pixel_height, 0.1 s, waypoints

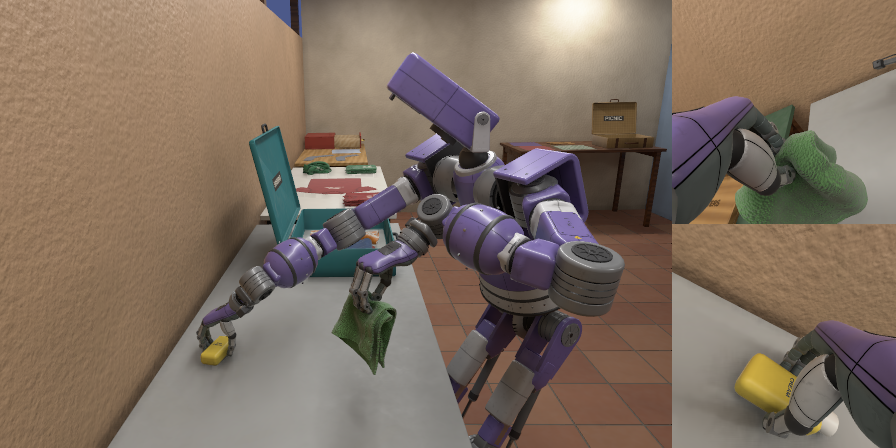R -324 660 1125, -7 100 2, -97 -7 25, 52, tips 15 14 124, 21 80 125, 4 81 125, -13 81 122. L 53 421 880, -22 97 -9, 90 24 36, 5, tips 14 -39 123, 20 -60 126, 3 -59 125, -13 -55 122. Base. Camera 683, -1 28 96, 100 2 0

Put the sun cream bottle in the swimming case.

R217348023500500500495t500503500i500498500m500499500r500499500 L366302262500500500495t504473487i500519492m501510496r500502499 B499500500
